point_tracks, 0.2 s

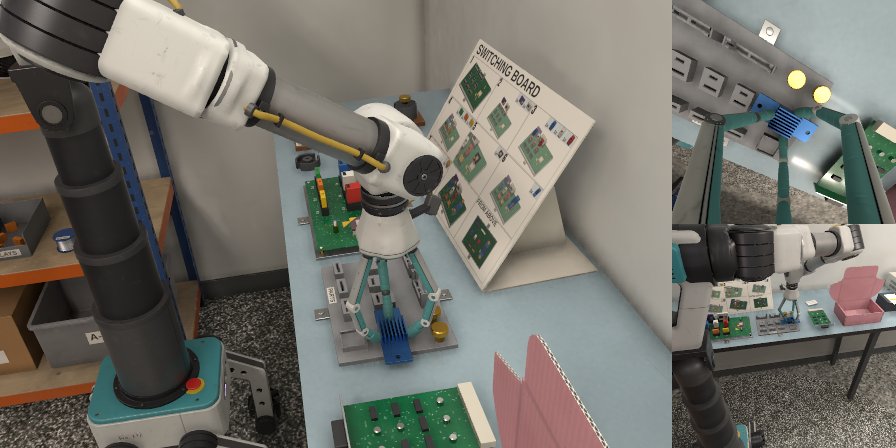R 80 147 891, 9 84 53, 12 52 -84, 37, tips 0 -22 198, 22 12 199, -24 12 199. Base. Camera 616, -9 -84 -53
0: (387.4, 257.7, 0.827)
1: (387.5, 313.0, 0.915)
2: (395.2, 339.3, 0.867)
3: (0.000, -0.022, 0.198)
4: (0.022, 0.012, 0.199)
5: (-0.024, 0.012, 0.199)
base: (0.000, 0.000, 0.000)

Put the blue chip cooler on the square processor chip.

0: (387.3, 255.9, 0.826)
1: (388.4, 314.8, 0.908)
2: (394.1, 334.1, 0.872)
3: (0.000, -0.012, 0.196)
4: (0.003, 0.003, 0.193)
5: (-0.005, 0.005, 0.194)
